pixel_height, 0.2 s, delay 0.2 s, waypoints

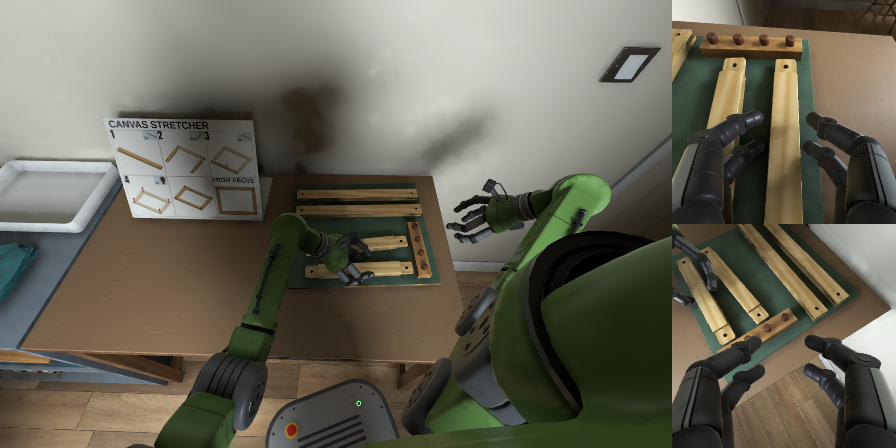R 323 601 437, -53 78 32, 52 0 85, 46, tips 18 -31 147, 18 31 146, -18 31 146, -18 -31 146. L 74 693 358, 71 71 3, 4 0 -100, 45, tips 18 31 146, 18 -31 146, -18 -31 146, -18 31 146. Base. Head -19 54. Camera 732, 0 81 58, 100 0 0

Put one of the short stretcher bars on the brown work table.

R458221131500501501499t500500500i500500500m500500500r500500500 L362265037500499501501t500501500i500500500m500500500r500500500 B500500500
